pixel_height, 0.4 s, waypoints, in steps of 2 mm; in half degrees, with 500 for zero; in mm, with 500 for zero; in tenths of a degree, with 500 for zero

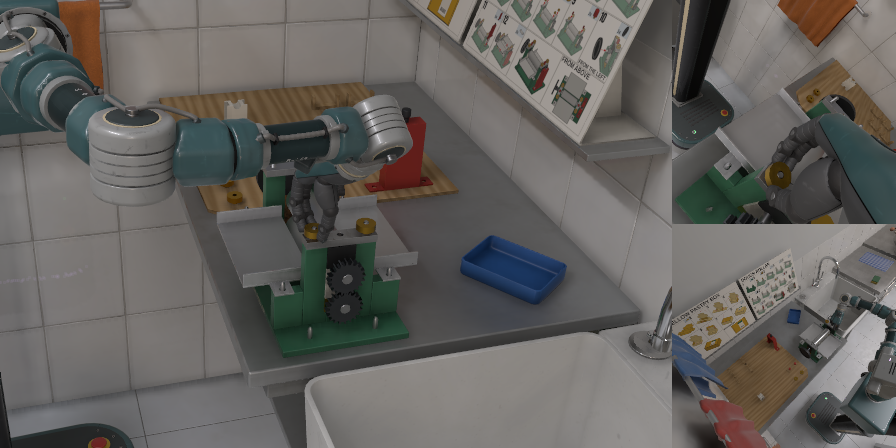R 8 710 1184, -1 100 0, -59 -1 81, 20, tips 15 28 124, 24 64 125, 7 63 125, -10 43 56, -22 42 51. Base. Camera 1739, 3 51 86, 100 -6 0

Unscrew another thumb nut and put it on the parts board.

R313226515500399499485t503527489i498485495m499487495r500499500l500500500 B500500500
